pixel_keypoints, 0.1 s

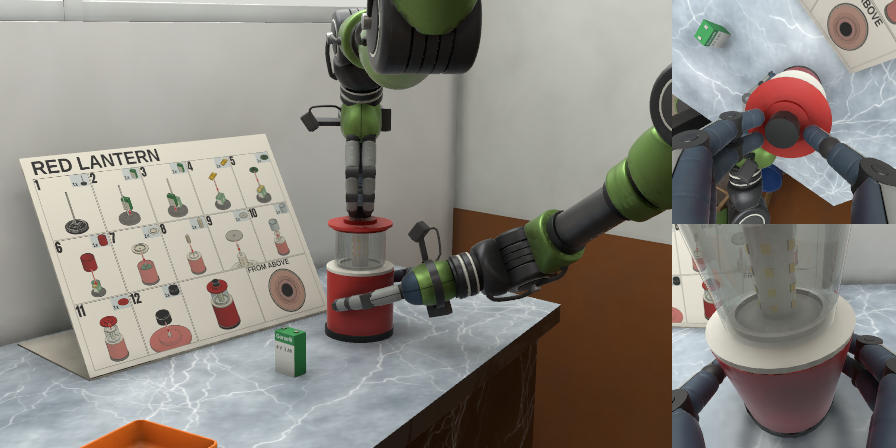R 40 103 1349, -79 20 59, 56 -17 81, 89, tips 0 -53 146, 12 53 146, -12 53 147. L 34 -30 1328, -1 100 4, 3 -4 100, 35, tips 0 26 145, 12 -26 147, -12 -26 147. Base. Camera 1095, 0 -98 -21

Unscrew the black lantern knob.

R597586500509618505544595496t500535496i500473498m500471498 L530341499532467499515467500t500500500i500500500m500500501 B500500500
